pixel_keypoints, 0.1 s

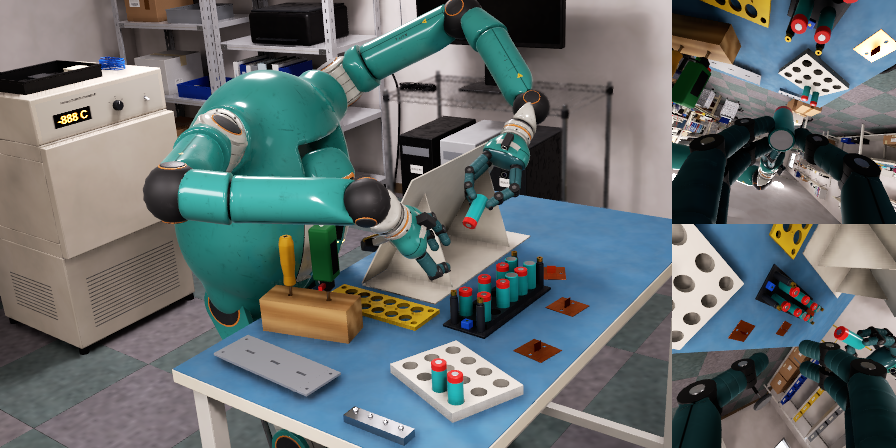R 178 51 1439, 56 36 74, -13 -85 51, 29, tips 0 -24 145, 12 22 146, -12 23 146. L 277 -47 1602, -48 79 -39, 86 33 -39, 17, tips 0 17 146, 12 -17 147, -12 -17 147. Base. Camera 793, -8 -93 -35

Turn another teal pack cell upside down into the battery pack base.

R572513497604585491600546497t500500500i500500500m500500500 L669390500652469507641464503t500487495i500509497m500509497 B500500500
